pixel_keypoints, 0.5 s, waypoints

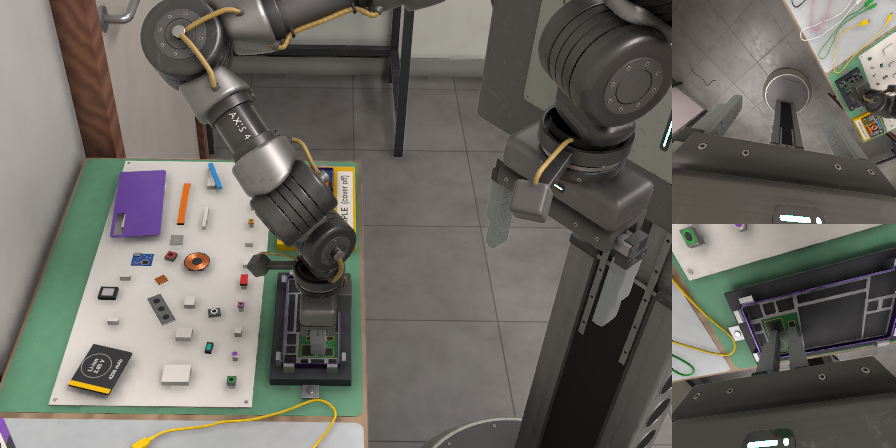R -25 168 1204, -2 75 66, 1 -66 75, 12. L 186 39 726, -2 75 67, -63 -52 57, 110. Base. Camera 957, 1 -74 -67

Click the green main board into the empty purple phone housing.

R478572493478676492480646495 L735404499652509499768632499 B500500500
